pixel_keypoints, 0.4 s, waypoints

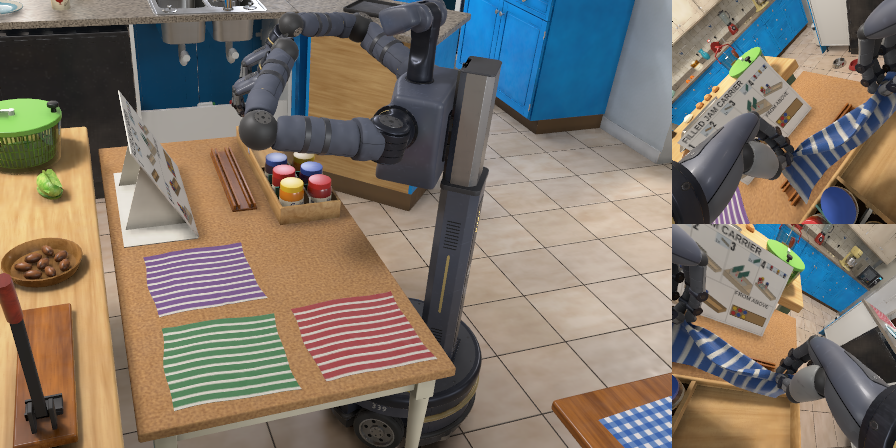R -246 -408 2158, -6 89 44, -100 -3 -6, 0, tips 16 45 121, 21 58 125, 4 56 124, -12 52 121, -28 55 109. L -248 -316 2010, -5 80 59, 100 9 -3, 0, tips 16 -42 123, 22 -53 125, 4 -52 124, -12 -47 122, -28 -49 109. Base. Camera 1035, 5 -85 -52

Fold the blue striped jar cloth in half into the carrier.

R405234517409292518402293517t501511495i499489496m500497499r500500500l500500500 L409268518412326518405326517t502485494i498511495m500504498r500500500l500499500
